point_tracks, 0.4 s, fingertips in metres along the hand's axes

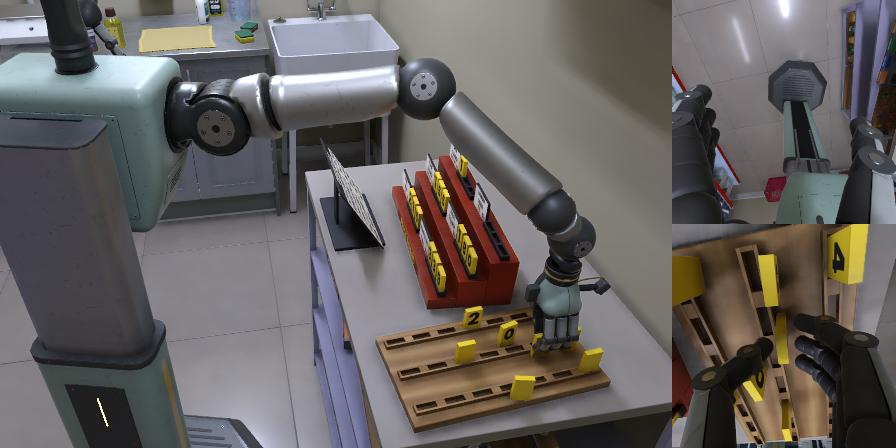R 398 213 1114, 1 82 57, 17 56 -81, 20, tips 0 -20 145, 23 18 147, 0 18 147, -23 18 147. L -552 -364 1318, 0 82 57, 100 5 -8, 126, tips 0 76 145, 23 -74 147, 0 -74 147, -23 -74 147. Base. Camera 890, 0 -82 -57
0: (556.4, 286.9, 1.046)
1: (538.8, 327.2, 1.130)
2: (548.5, 342.3, 1.098)
3 thumb: (0.000, -0.020, 0.145)
4 index: (0.023, 0.018, 0.147)
5 middle: (0.000, 0.018, 0.147)
6 ring: (-0.023, 0.018, 0.147)
10: (76.9, 6.9, 1.250)
11: (121.8, 62.7, 1.313)
12: (59.5, 60.8, 1.324)
13 thumb: (0.000, 0.076, 0.145)
14 index: (0.023, -0.074, 0.147)
15 middle: (0.000, -0.074, 0.147)
16 ring: (-0.023, -0.074, 0.147)
base: (0.000, 0.000, 0.000)

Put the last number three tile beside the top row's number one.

0: (555.5, 288.2, 1.048)
1: (538.0, 328.3, 1.132)
2: (547.7, 343.4, 1.100)
10: (76.6, 7.0, 1.250)
11: (121.6, 62.7, 1.313)
12: (59.3, 60.9, 1.325)
